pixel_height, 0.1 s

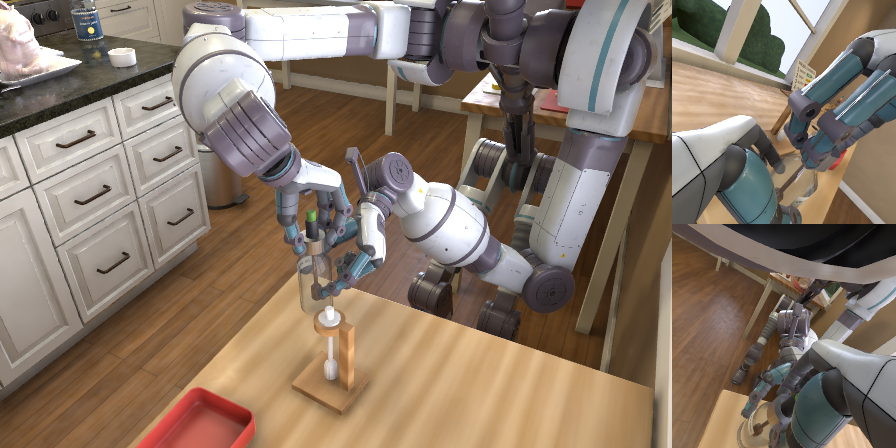R -44 488 715, 1 100 -1, 70 0 71, 34, tips 20 29 153, 30 84 155, 5 82 154. L -37 575 715, -79 46 -41, -48 -4 88, 32, tips 21 -21 153, 22 -92 154, 9 -56 79. Base. Camera 636, -1 54 84, 100 1 0

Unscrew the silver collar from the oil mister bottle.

R310235150501445502485t502514497i499488497m500498499 L318277062501500500485t504465491i505534490m500500500 B500500500
